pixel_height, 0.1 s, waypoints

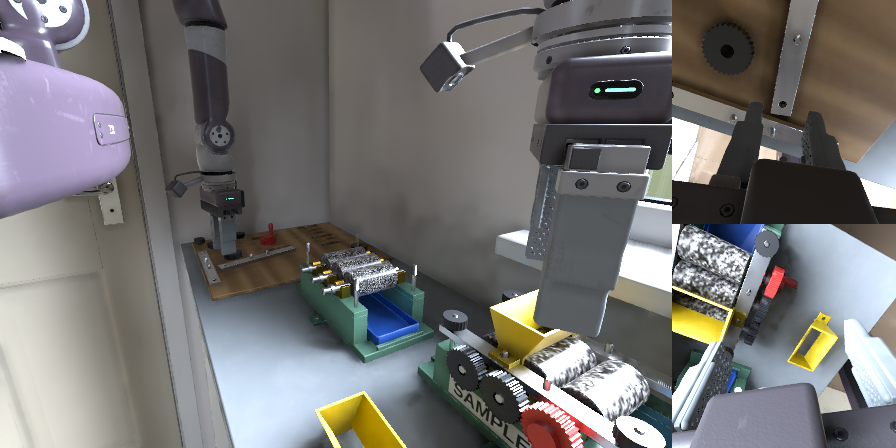R 146 93 204, 0 100 0, -44 0 -90, 94. L -235 243 661, -1 100 -1, 65 0 -76, 34. Base. Camera 304, 0 28 96, 100 0 0

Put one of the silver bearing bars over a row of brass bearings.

R556270211500499500500 L224251046500501500500 B500500500
